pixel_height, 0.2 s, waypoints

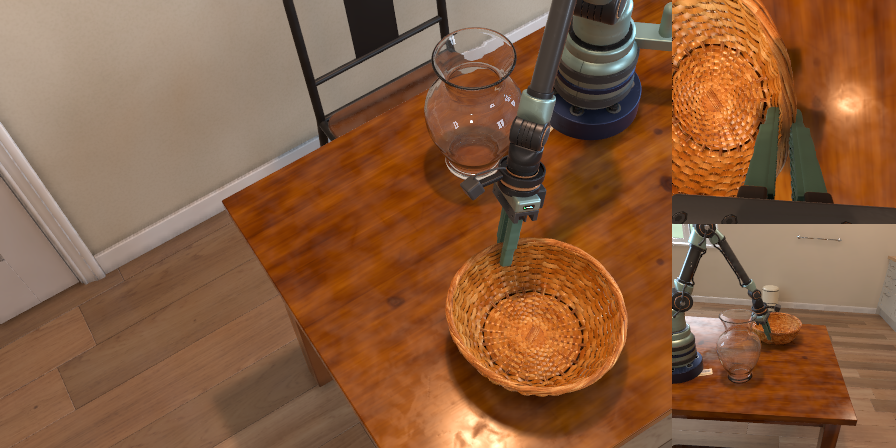R 108 1236 739, -16 94 -30, -30 24 92, 9. Camera 1306, -11 83 55, 99 13 0

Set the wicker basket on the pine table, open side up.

R500253067502500500491
